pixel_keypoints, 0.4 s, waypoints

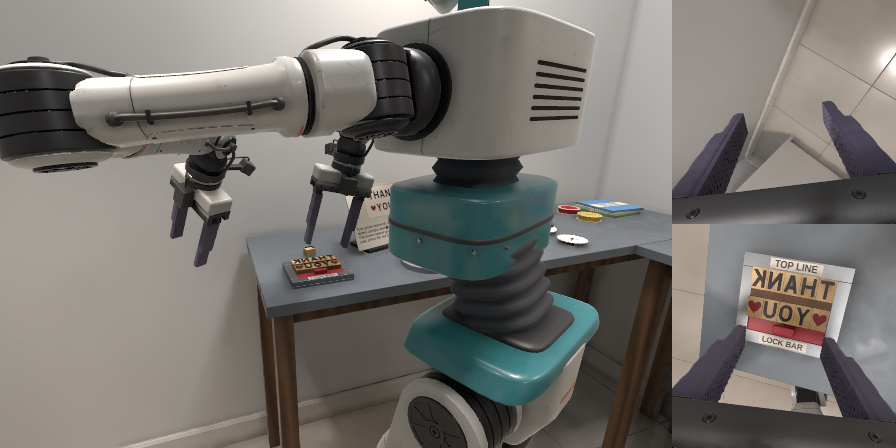R -21 36 839, -25 92 30, 91 12 39, 80. L -307 46 759, -38 75 54, 69 62 -37, 80. Base. Camera 1174, -1 -96 -29

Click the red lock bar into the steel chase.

R532422504490483499527500511 L363464500 B500500500
